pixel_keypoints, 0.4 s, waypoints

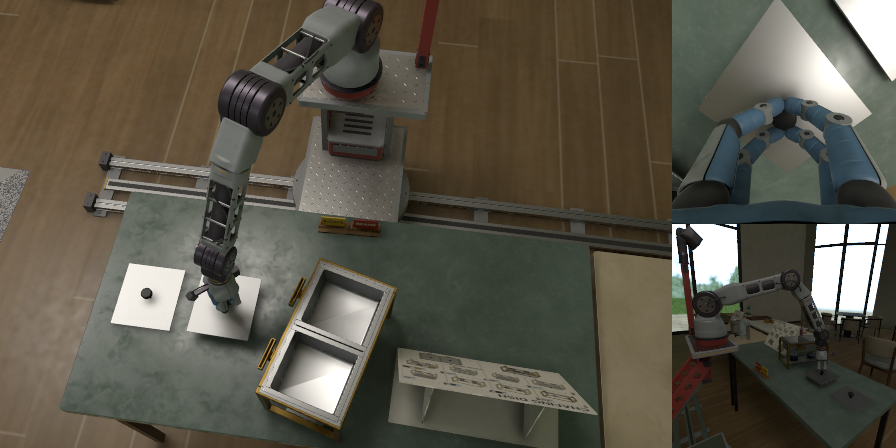R -295 201 1624, -8 51 85, -60 -71 37, 0, tips 19 -6 145, 18 8 145, -18 8 145, -18 -7 145. Base. Camera 1607, 0 -46 -89

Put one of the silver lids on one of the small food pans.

R380563437389602440381592441t499506497i500490495m500491496r500510495 B500499500
